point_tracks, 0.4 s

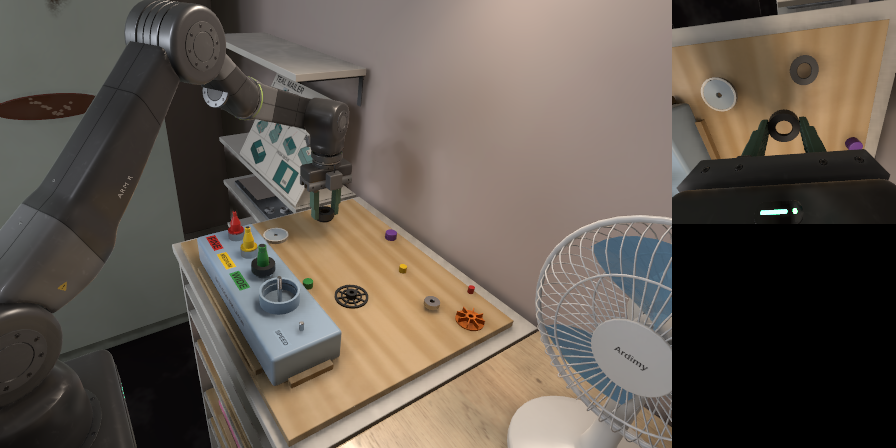R -26 -30 1013, -4 85 52, 86 -24 45, 43. Base. Camera 1464, 5 -85 -52
0: (325.7, 163.3, 0.950)
1: (312.3, 213.1, 0.999)
2: (335.3, 207.2, 1.028)
base: (0.000, 0.000, 0.000)

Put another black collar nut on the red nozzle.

0: (286.8, 150.0, 0.880)
1: (277.8, 204.9, 0.927)
2: (296.9, 198.0, 0.957)
